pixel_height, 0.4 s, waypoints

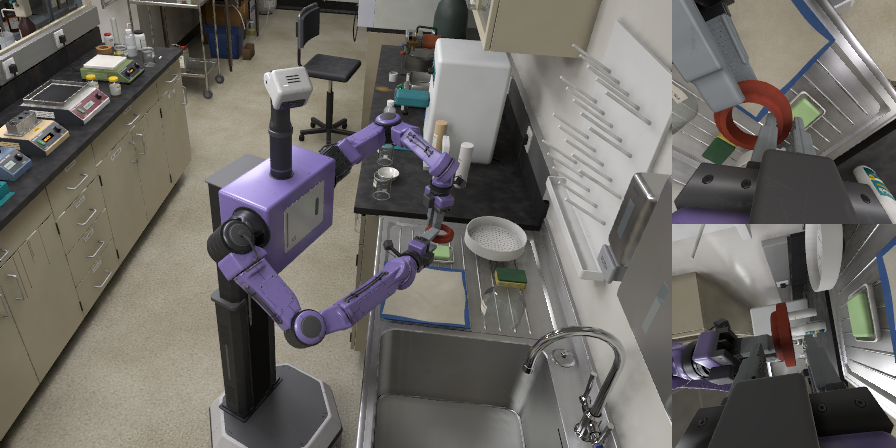R 345 1050 1409, 58 0 82, 0 100 0, 50. L 358 1041 1479, -1 100 0, -41 0 91, 19. Base. Camera 1233, 2 58 81, 100 -4 0

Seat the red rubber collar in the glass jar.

R433237183500500500500 L433223193500500500481 B500500500
